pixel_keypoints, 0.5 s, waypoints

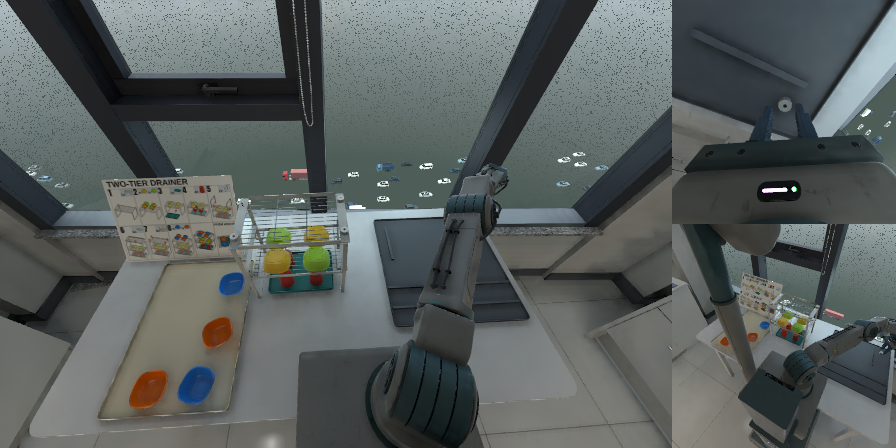R 522 -10 1006, 0 67 75, -54 -63 56, 31. Base. Camera 790, 0 -66 -75

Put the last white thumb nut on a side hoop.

R639469519631506518621494517 B500500500
